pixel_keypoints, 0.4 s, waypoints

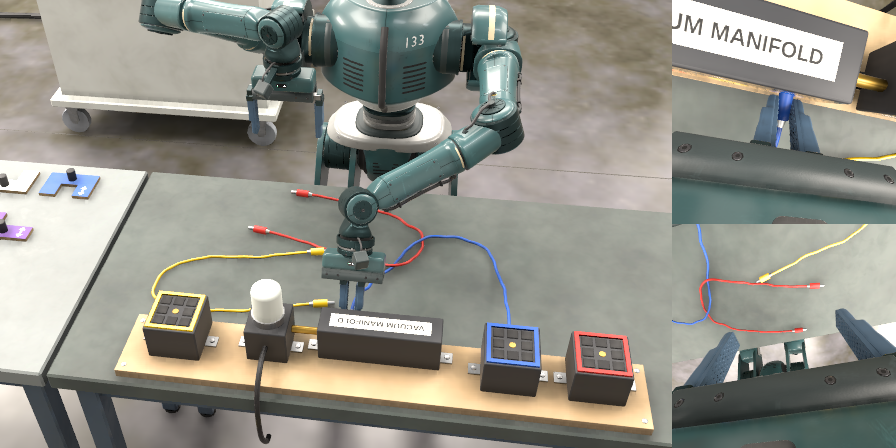R -92 -181 1561, 2 76 65, -99 -8 12, 110. L 27 169 1529, -6 97 24, -99 -9 12, 14. Base. Camera 1185, -2 -76 -65

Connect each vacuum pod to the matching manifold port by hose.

R447273500 L518542500499632501528636499 B500500500
